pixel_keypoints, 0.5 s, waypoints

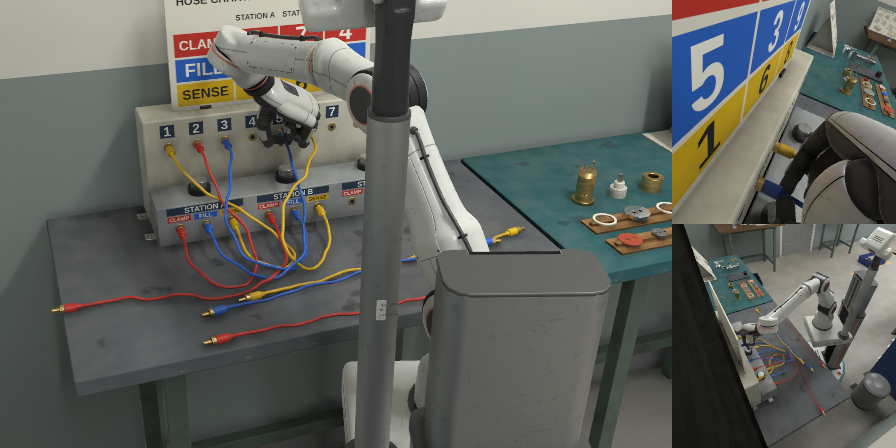R -110 -166 1854, -16 71 68, 94 -11 33, 0, tips 22 55 154, 26 78 157, 9 61 92, -14 58 82, -30 58 74. Base. Camera 926, 2 -87 -49

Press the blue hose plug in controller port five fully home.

R456315498445384498454383498t504517491i504481489m500502497r499502497l500501498 B501500500
